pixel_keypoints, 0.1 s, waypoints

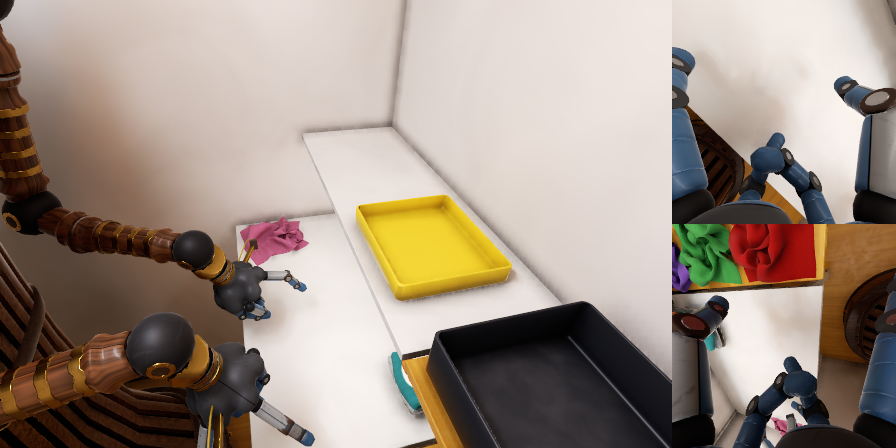R -135 333 689, 32 63 71, -79 -23 57, 101, tips 0 -108 178, 153 0 150, 0 12 179, 26 0 114. L -171 221 966, 43 60 68, 80 -59 1, 93, tips 0 101 179, 139 0 161, 0 -12 179, 26 0 113. Camera 1615, 3 -81 -59

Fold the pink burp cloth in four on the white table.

R392736501448793503406746498t500500500i500500499m500500500r501500501 L405577522451588524414630521t500500501i500500499m500500500r499500500
